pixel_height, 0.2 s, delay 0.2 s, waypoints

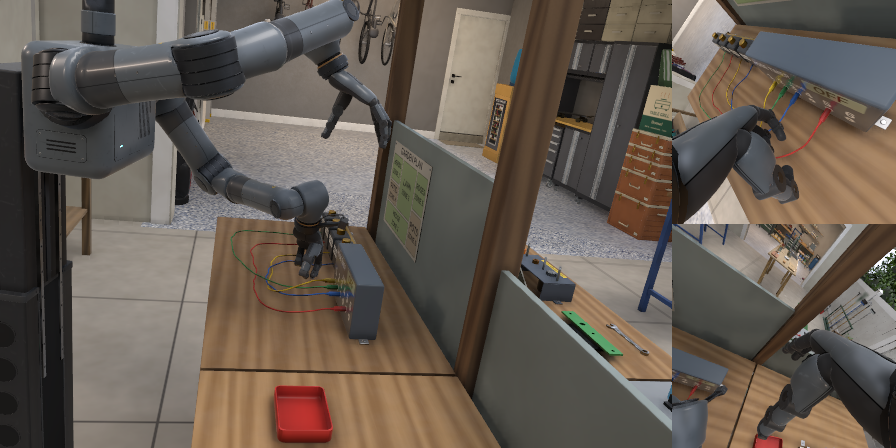R 63 194 1228, 0 100 0, 100 0 -6, 96, tips 17 -13 122, 29 106 123, 6 107 125, -18 107 121. L 0 577 1347, -10 95 -31, -16 -32 -94, 23, tips 17 -19 108, 26 -73 109, 6 -44 75, -13 -41 67. Base. Camera 705, 4 30 95, 99 -13 0

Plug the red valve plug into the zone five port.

R354136510t500500500 L300273140508524504503t500502500i500498500m500500499r500500499 B500500500
